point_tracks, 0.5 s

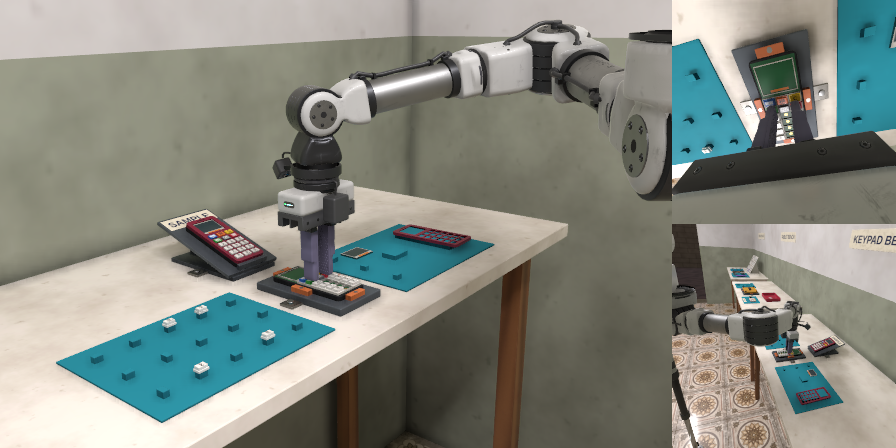R -25 63 999, 2 96 29, 64 -23 74, 20. Base. Camera 386, -1 -96 -29
0: (315.6, 185.7, 0.964)
1: (308.2, 271.5, 0.984)
2: (326.7, 263.6, 1.014)
base: (0.000, 0.000, 0.000)

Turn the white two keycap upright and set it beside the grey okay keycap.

0: (304.1, 173.0, 0.931)
1: (296.6, 262.1, 0.950)
2: (316.1, 254.2, 0.980)
